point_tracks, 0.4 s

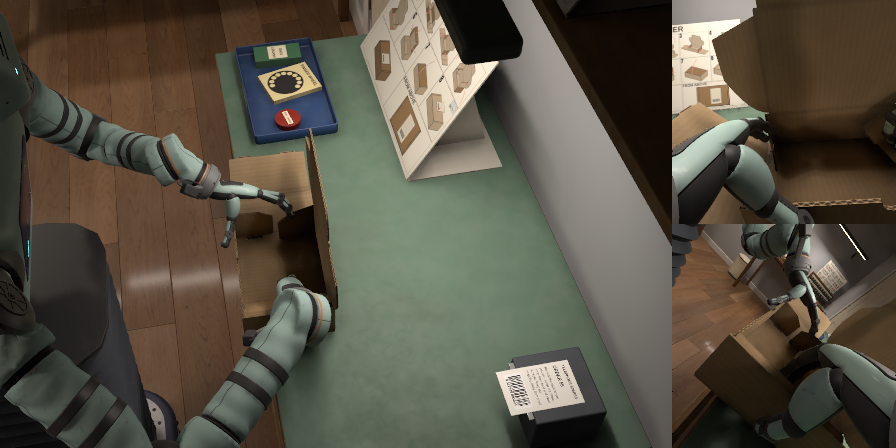R -77 148 1536, -1 53 85, -12 -84 53, 53, tips 13 8 105, 18 73 105, 3 73 105. L -135 15 1642, 34 92 21, -88 39 -28, 81, tips 13 24 95, 20 -103 94, 2 -106 95. Base. Camera 2095, -1 -66 -75
0: (285.8, 277.4, 1.435)
1: (290.6, 332.6, 1.517)
2: (286.5, 293.3, 1.556)
3: (0.013, 0.008, 0.105)
4: (0.018, 0.073, 0.105)
5: (0.003, 0.073, 0.105)
10: (233.2, 168.4, 1.617)
11: (232.2, 243.1, 1.628)
12: (283.6, 220.5, 1.656)
13: (0.013, 0.024, 0.095)
14: (0.020, -0.103, 0.094)
15: (0.002, -0.106, 0.095)
base: (0.000, 0.000, 0.000)

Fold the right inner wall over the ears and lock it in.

0: (286.6, 276.7, 1.444)
1: (291.1, 331.8, 1.524)
2: (288.0, 302.1, 1.558)
3: (0.013, 0.017, 0.104)
4: (0.018, 0.066, 0.105)
5: (0.003, 0.066, 0.105)
10: (234.0, 169.1, 1.619)
11: (232.6, 243.7, 1.629)
12: (284.1, 221.5, 1.658)
13: (0.013, 0.022, 0.096)
14: (0.018, -0.103, 0.095)
15: (0.003, -0.103, 0.096)
